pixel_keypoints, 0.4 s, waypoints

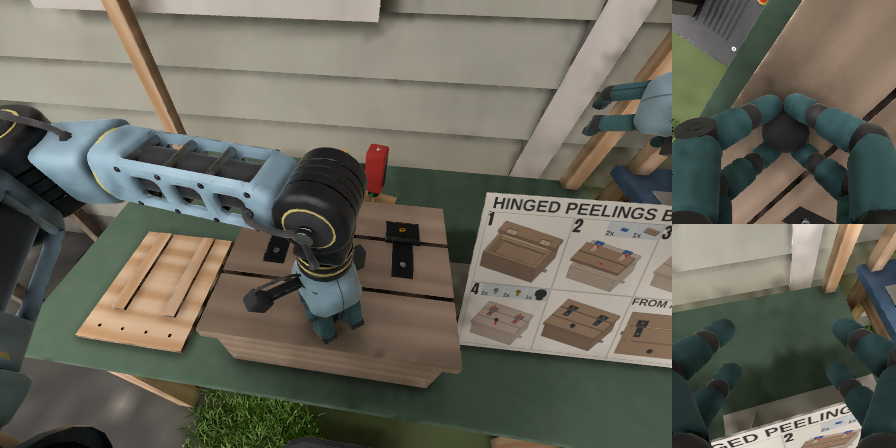R 408 -141 408, 28 -15 95, 94 26 -24, 65, tips 19 -41 131, 19 41 131, -19 41 131, -19 -41 131. L -12 125 415, 0 66 75, -47 -66 58, 1, tips 20 8 128, 19 -9 130, -19 -10 129, -19 12 130. Base. Head 8 49. Camera 580, 0 -65 -76

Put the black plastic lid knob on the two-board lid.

R864314499755339501830355499i500500500m500500500 L487564495493626493486641501t498496498i500511495m500511495r500486494 B500500500
